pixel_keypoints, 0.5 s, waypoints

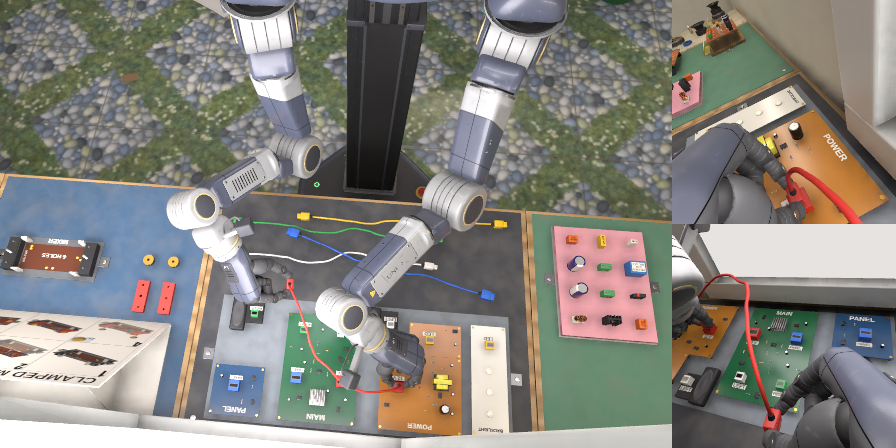R -98 117 1012, 69 15 71, -8 99 -13, 8, tips 16 29 124, 16 59 126, 6 45 62, -10 43 56, -22 42 51. L 122 302 1005, 2 65 76, -99 -11 11, 6, tips 17 -32 124, 16 -60 126, 7 -45 63, -10 -43 56, -22 -42 51. Base. Camera 1092, -1 -38 -92

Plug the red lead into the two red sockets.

R409574504460591498457605499t502516495i502484494m500500500r500500500l500500500 L570668496556711497573715496t500505500i499496500m500500500r500501500l501501500 B500500500
